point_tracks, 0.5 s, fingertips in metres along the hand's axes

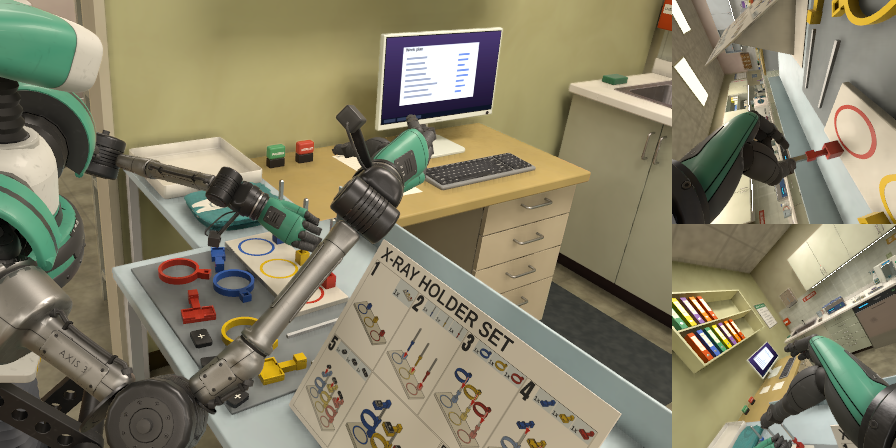R 59 -125 972, -34 -30 89, 91 -35 22, 96, tips 15 -12 123, 21 106 124, 4 106 125, -13 107 122, -28 104 102. L -39 44 1384, 67 34 66, -56 -36 75, 9, tips 15 -30 124, 16 -63 125, 7 -44 66, -10 -42 57, -22 -41 52. Base. Camera 1614, 8 -89 -45
0: (413.1, 153.3, 0.865)
1: (339.8, 149.0, 0.959)
2: (412.1, 122.8, 0.985)
3 thumb: (0.015, -0.012, 0.123)
4 index: (0.021, 0.106, 0.124)
5 middle: (0.004, 0.106, 0.125)
6 ring: (-0.013, 0.107, 0.122)
7 little: (-0.028, 0.104, 0.102)
10: (273.3, 224.7, 1.305)
11: (312.2, 242.0, 1.395)
12: (319.8, 247.3, 1.373)
13 thumb: (0.015, -0.030, 0.124)
14 index: (0.016, -0.063, 0.125)
15 middle: (0.007, -0.044, 0.066)
16 ring: (-0.010, -0.042, 0.057)
17 little: (-0.022, -0.041, 0.052)
base: (0.000, 0.000, 0.000)

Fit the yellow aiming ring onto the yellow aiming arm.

0: (413.1, 153.3, 0.865)
1: (339.8, 148.9, 0.959)
2: (412.1, 122.8, 0.985)
10: (256.0, 217.9, 1.275)
11: (296.6, 235.9, 1.366)
12: (304.7, 241.7, 1.343)
13 thumb: (0.015, -0.028, 0.124)
14 index: (0.016, -0.066, 0.125)
15 middle: (0.007, -0.042, 0.072)
16 ring: (-0.010, -0.040, 0.066)
17 little: (-0.022, -0.040, 0.059)
